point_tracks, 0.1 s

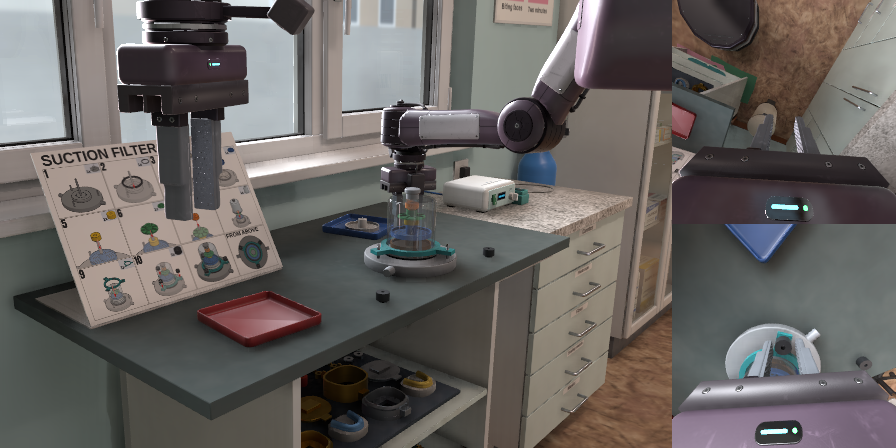R 154 -3 1488, -1 97 25, 93 -8 35, 32. L -115 -20 554, -1 97 25, -37 23 -90, 30. Base. Camera 438, 1 -97 -25
0: (407.9, 166.7, 1.458)
1: (395.1, 222.4, 1.479)
2: (416.5, 220.6, 1.497)
10: (185.2, 44.7, 0.524)
11: (174.2, 204.7, 0.532)
12: (208.8, 192.3, 0.577)
base: (0.000, 0.000, 0.000)

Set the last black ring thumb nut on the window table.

0: (407.8, 166.5, 1.459)
1: (399.1, 221.8, 1.483)
2: (412.3, 220.7, 1.494)
10: (185.0, 44.8, 0.525)
11: (174.1, 204.7, 0.532)
12: (208.7, 192.4, 0.577)
